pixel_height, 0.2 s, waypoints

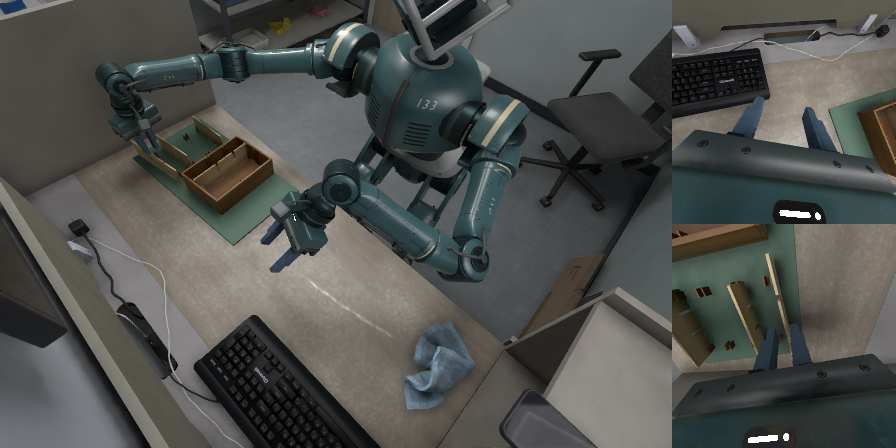R -476 714 709, 0 100 0, -58 0 -81, 18. L -86 593 320, -59 77 -24, -38 0 92, 55. Base. Camera 812, 5 83 55, 100 -6 0

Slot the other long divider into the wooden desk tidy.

R151150086 L272252219 B500500500
